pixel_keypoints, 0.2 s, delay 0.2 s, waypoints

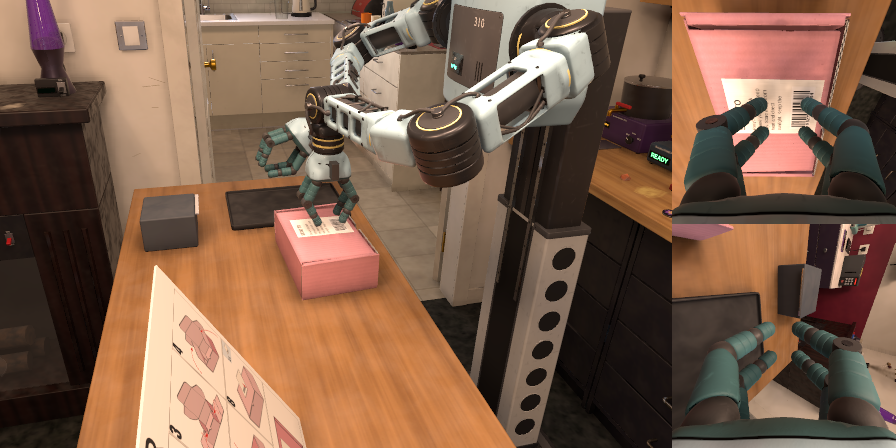R -154 -133 1213, -79 61 3, -53 -66 -53, 16, tips 19 -17 131, 19 16 131, -19 16 131, -19 -16 131. L -17 -20 1081, -1 89 45, 95 -12 27, 34, tips 19 25 131, 19 -25 131, -19 -25 131, -19 25 131. Base. Camera 570, 1 -89 -45

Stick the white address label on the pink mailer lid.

R472359501433416499426402502i500500500m500500500r500500500 L493411507506491508478497507t500501500i500499500m500499500r500500500 B500500500
